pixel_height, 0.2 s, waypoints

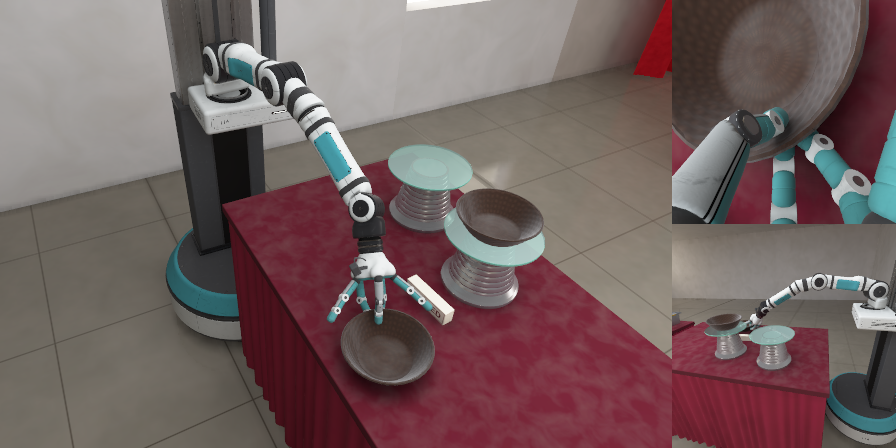R 137 904 784, 13 74 -66, -13 68 73, 5, tips 0 -8 148, 112 -36 129, 7 9 148, -7 10 148, -113 -36 129. Base. Camera 945, 3 63 78, 100 -5 0

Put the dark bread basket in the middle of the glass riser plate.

R376316041500500500495t500507495i499500501m495493496r504494496l501500501 B500500500
